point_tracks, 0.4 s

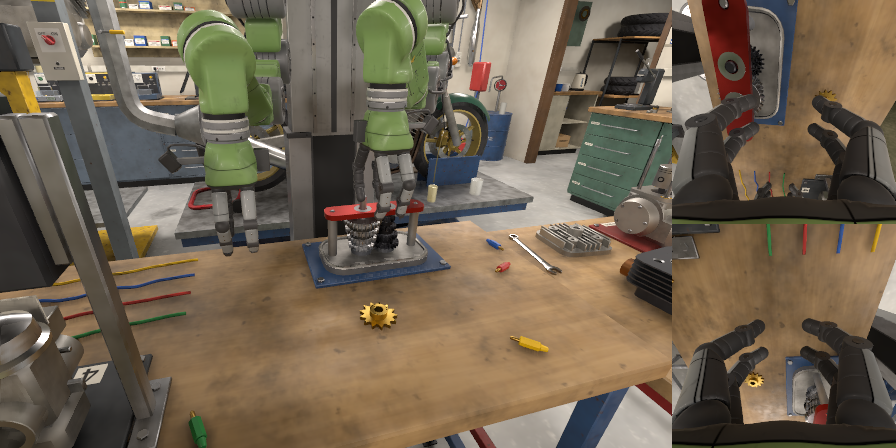R -148 19 517, -1 90 43, -24 -42 88, 40, tips 19 -28 146, 18 28 147, -18 28 146, -18 -28 147. L 74 -38 562, 0 90 44, 31 42 -85, 61, tips 19 39 147, 18 -38 146, -18 -38 146, -18 38 146. Base. Camera 363, 0 -90 -43
0: (229.8, 159.3, 0.466)
1: (239.5, 244.8, 0.491)
2: (239.9, 227.2, 0.544)
3: (0.019, -0.028, 0.146)
4: (0.018, 0.028, 0.147)
5: (-0.018, 0.028, 0.146)
6: (-0.018, -0.028, 0.147)
10: (383.7, 127.7, 0.509)
11: (389.5, 209.8, 0.528)
12: (369.5, 192.3, 0.597)
13: (0.019, 0.039, 0.147)
14: (0.018, -0.038, 0.146)
15: (-0.018, -0.038, 0.146)
16: (-0.018, 0.038, 0.146)
base: (0.000, 0.000, 0.000)

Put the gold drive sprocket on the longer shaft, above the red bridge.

0: (229.8, 159.5, 0.466)
1: (239.5, 244.9, 0.491)
2: (239.9, 227.3, 0.544)
5: (-0.018, 0.027, 0.147)
6: (-0.018, -0.027, 0.147)
10: (384.5, 181.5, 0.465)
11: (393.1, 269.0, 0.483)
12: (367.2, 243.7, 0.550)
15: (-0.018, -0.039, 0.146)
16: (-0.018, 0.039, 0.146)
